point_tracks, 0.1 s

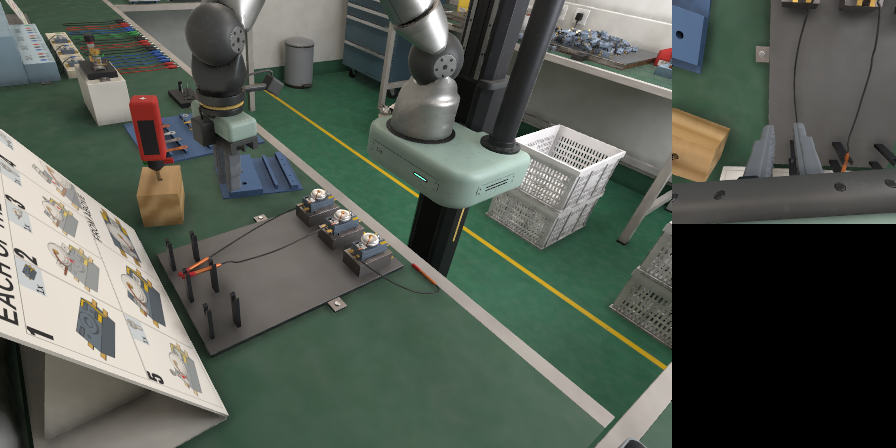R -177 -74 692, -7 80 60, 68 48 -55, 18. Base. Camera 503, 8 -80 -60
0: (221.5, 108.6, 0.620)
1: (221.9, 173.5, 0.702)
2: (234.5, 183.2, 0.681)
base: (0.000, 0.000, 0.000)

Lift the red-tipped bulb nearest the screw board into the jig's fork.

0: (201.5, 130.1, 0.602)
1: (203.2, 194.6, 0.683)
2: (216.8, 204.8, 0.663)
